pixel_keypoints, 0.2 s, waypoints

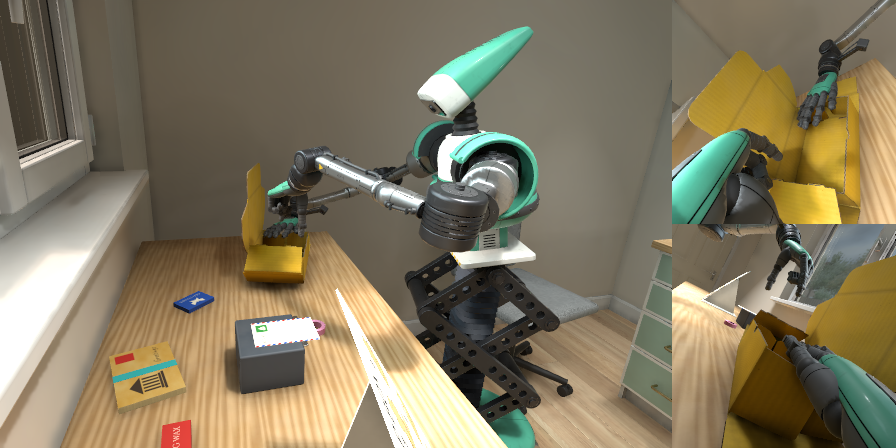R -144 87 1291, 0 94 -35, -22 -34 -92, 28, tips 55 104 75, 27 141 100, 4 153 102, -17 145 98, -40 122 86. L -112 0 1025, -9 91 41, 58 38 -72, 57, tips 15 2 124, 15 -96 125, 6 -43 75, -10 -40 66, -21 -39 60. Base. Camera 495, 5 -95 -31

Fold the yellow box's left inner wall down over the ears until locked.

R454493503457550506451542499t501499501i500503496m500500500r499500499l499496504 L443439457445520460439494475t500500500i500500500m500500499r500500500l501500499 B499500500
